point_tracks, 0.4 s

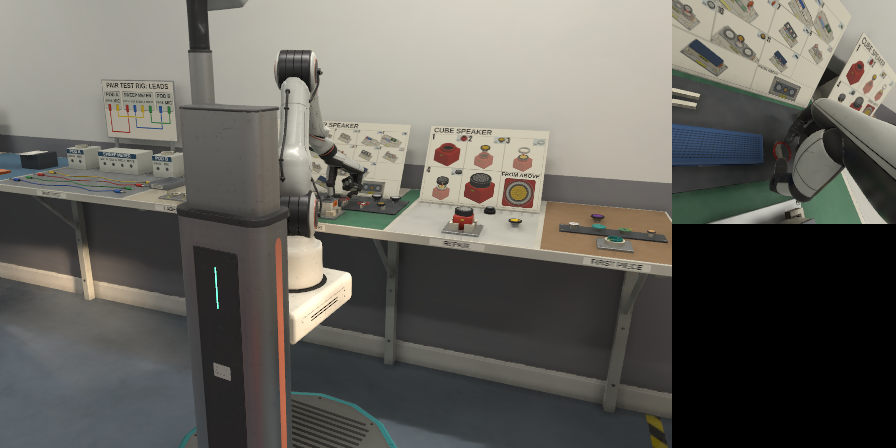R 30 -85 1918, 3 95 31, 79 -21 57, 16, tips 24 40 154, 24 94 156, 9 62 97, -14 57 87, -30 57 78. Base. Camera 493, 0 -96 -29
0: (342.6, 166.0, 1.882)
1: (339.3, 200.1, 1.908)
2: (347.3, 198.2, 1.929)
3: (0.024, 0.040, 0.154)
4: (0.024, 0.094, 0.156)
5: (0.009, 0.062, 0.097)
6: (-0.014, 0.057, 0.087)
7: (-0.030, 0.057, 0.078)
base: (0.000, 0.000, 0.000)

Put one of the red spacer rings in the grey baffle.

0: (324.4, 155.0, 1.836)
1: (323.1, 189.7, 1.866)
2: (328.0, 188.7, 1.879)
3: (0.025, 0.043, 0.153)
4: (0.024, 0.091, 0.155)
5: (0.009, 0.063, 0.094)
6: (-0.015, 0.060, 0.083)
7: (-0.030, 0.058, 0.076)
